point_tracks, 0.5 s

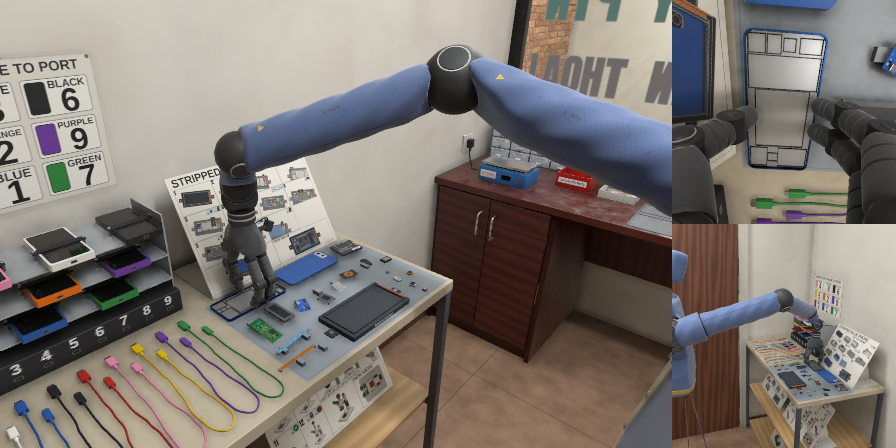R -202 155 1106, 1 91 42, 73 28 -62, 54, tips 0 -39 177, 15 38 178, -15 38 178. Base. Camera 636, -1 -91 -42
0: (243.6, 243.9, 1.056)
1: (238.6, 284.0, 1.129)
2: (258.3, 295.7, 1.083)
3: (0.000, -0.039, 0.177)
4: (0.015, 0.038, 0.178)
5: (-0.015, 0.038, 0.178)
base: (0.000, 0.000, 0.000)

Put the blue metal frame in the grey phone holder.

0: (243.9, 242.1, 1.054)
1: (241.0, 283.7, 1.123)
2: (256.7, 292.9, 1.086)
3: (0.000, -0.031, 0.175)
4: (0.015, 0.032, 0.177)
5: (-0.015, 0.031, 0.177)
